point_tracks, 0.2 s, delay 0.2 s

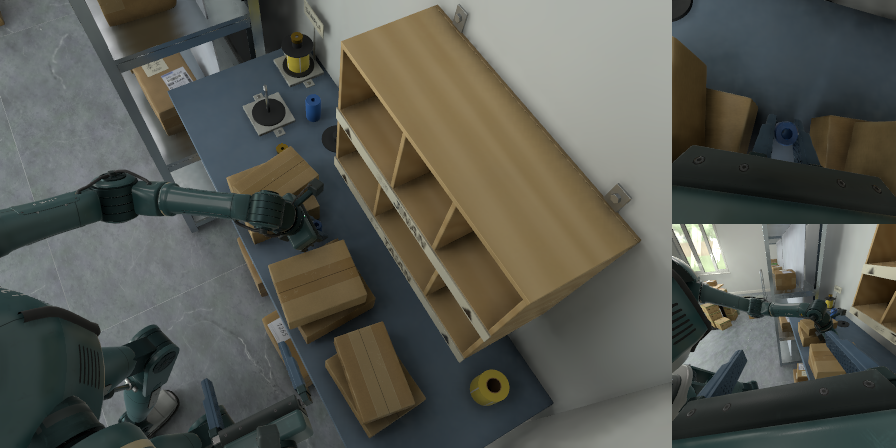R -128 210 745, -38 -71 60, 90 -43 6, 110. L -38 14 1128, 42 18 89, 45 81 -38, 23. Base. Camera 1053, 2 -44 -90
0: (271.4, 449.8, 0.673)
1: (204.6, 389.2, 0.741)
2: (286.9, 348.8, 0.748)
10: (289.9, 219.0, 1.021)
11: (321.8, 237.6, 1.120)
12: (313.3, 221.7, 1.136)
base: (0.000, 0.000, 0.000)

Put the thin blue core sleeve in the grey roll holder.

0: (271.3, 449.8, 0.673)
1: (204.5, 389.2, 0.741)
2: (286.8, 348.8, 0.748)
10: (281.4, 202.5, 0.968)
11: (313.3, 219.1, 1.071)
12: (309.2, 211.3, 1.079)
